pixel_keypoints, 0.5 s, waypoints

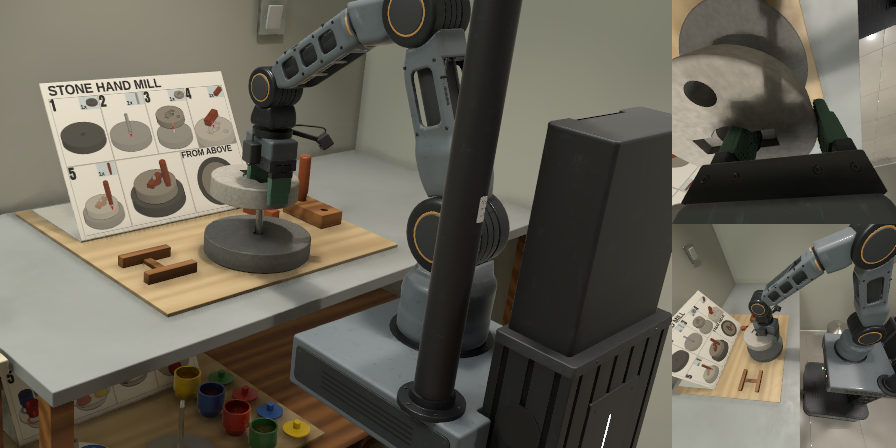R -121 -56 1481, -10 94 32, 53 32 -78, 65. Base. Camera 625, 10 -93 -35

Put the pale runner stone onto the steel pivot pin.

R454352506441445495457456521 B500500500
